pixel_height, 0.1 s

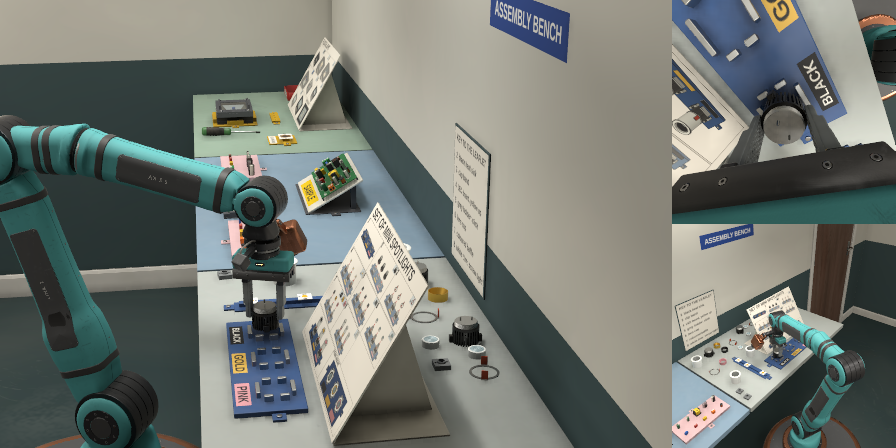R -145 800 1803, 0 100 0, -98 0 20, 51. Base. Camera 858, 0 33 95, 100 1 0

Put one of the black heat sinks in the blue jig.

R264313051500500500492 B500500500
